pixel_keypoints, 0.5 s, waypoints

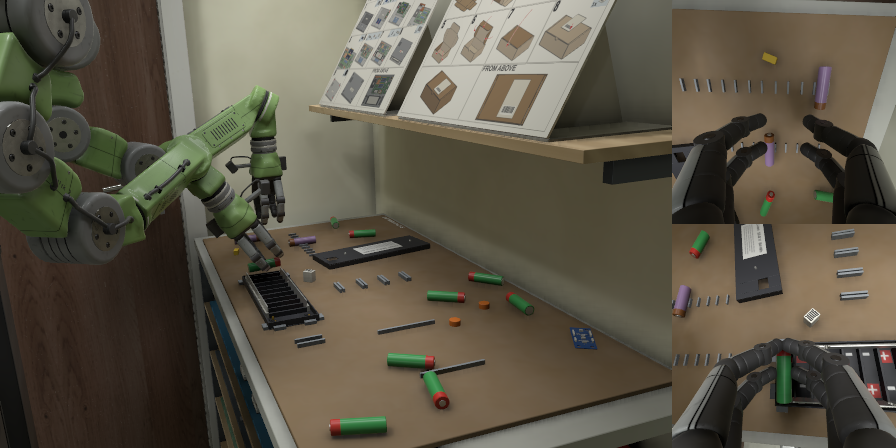R -131 64 1216, 53 70 48, 34 34 -88, 0, tips 18 -8 146, 18 5 146, -18 15 146, -18 -16 146. L -157 -21 1445, 5 97 25, -32 -22 92, 40, tips 18 28 147, 18 -27 147, -18 -27 147, -18 28 147. Base. Camera 1279, -5 -97 -25

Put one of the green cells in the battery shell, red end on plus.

R398488501431550501434556501t500502499i500496498m500496499r500504498 L429410500430480502436489498t500500500i500499500m500499500r500500500 B500500500
